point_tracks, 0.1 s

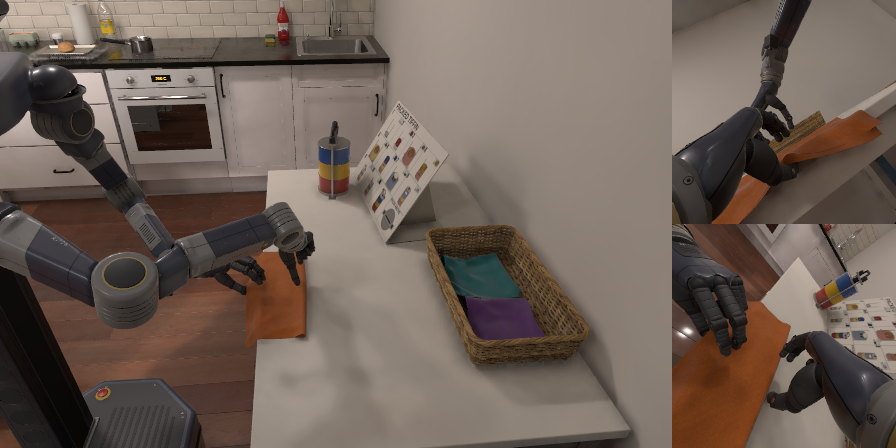R -94 110 1102, 17 81 56, -8 -55 83, 58, tips 15 10 124, 24 83 125, 6 84 125, -10 41 66, -21 39 60. L -198 149 1121, 84 54 3, -45 65 62, 42, tips 15 -18 124, 24 -75 125, 6 -75 125, -10 -40 66, -22 -39 60. Base. Camera 1604, 0 -83 -55
0: (284.1, 228.4, 1.035)
1: (295.6, 279.7, 1.069)
2: (295.5, 258.9, 1.134)
3: (0.015, 0.010, 0.124)
4: (0.024, 0.083, 0.125)
5: (0.006, 0.084, 0.125)
6: (-0.010, 0.041, 0.066)
7: (-0.021, 0.039, 0.060)
10: (211.8, 257.6, 1.117)
11: (249.4, 291.6, 1.140)
12: (258.1, 277.0, 1.102)
13: (0.015, -0.018, 0.124)
14: (0.024, -0.075, 0.125)
15: (0.006, -0.075, 0.125)
16: (-0.010, -0.040, 0.066)
17: (-0.022, -0.039, 0.060)
base: (0.000, 0.000, 0.000)

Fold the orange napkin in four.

0: (284.2, 228.6, 1.036)
1: (295.7, 280.0, 1.070)
2: (295.6, 259.1, 1.135)
6: (-0.010, 0.040, 0.066)
7: (-0.021, 0.039, 0.059)
10: (211.8, 257.7, 1.117)
11: (249.4, 291.6, 1.140)
12: (258.1, 277.0, 1.102)
13: (0.015, -0.017, 0.124)
15: (0.006, -0.076, 0.125)
16: (-0.010, -0.040, 0.067)
17: (-0.021, -0.039, 0.060)
